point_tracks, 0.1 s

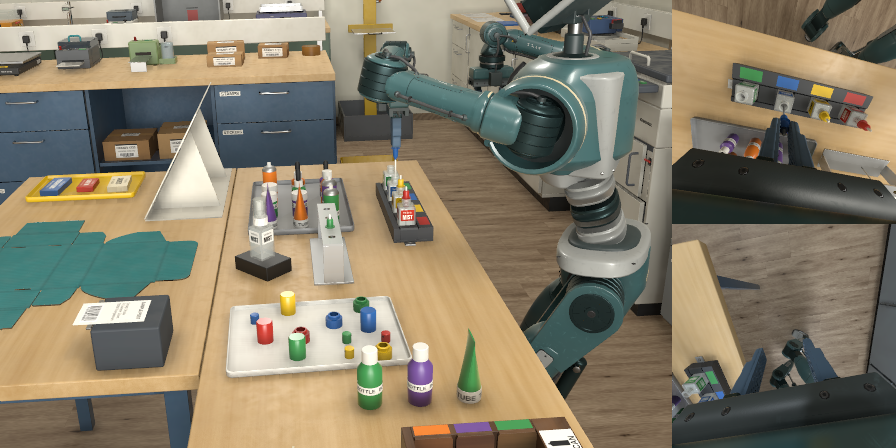R 420 -308 2049, 2 93 36, 99 -7 13, 52. L 145 -202 1822, 3 93 36, 7 36 -93, 12. Base. Camera 650, -2 -93 -36
0: (490.5, 66.3, 2.006)
1: (475.6, 111.2, 2.044)
2: (500.9, 109.7, 2.053)
10: (394.8, 91.1, 1.779)
11: (395.6, 141.8, 1.807)
12: (393.8, 138.4, 1.837)
base: (0.000, 0.000, 0.000)

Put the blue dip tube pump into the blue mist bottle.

0: (490.6, 66.3, 2.006)
1: (475.7, 111.2, 2.044)
2: (501.0, 109.7, 2.053)
10: (394.5, 102.0, 1.788)
11: (395.1, 151.7, 1.821)
12: (393.9, 149.5, 1.840)
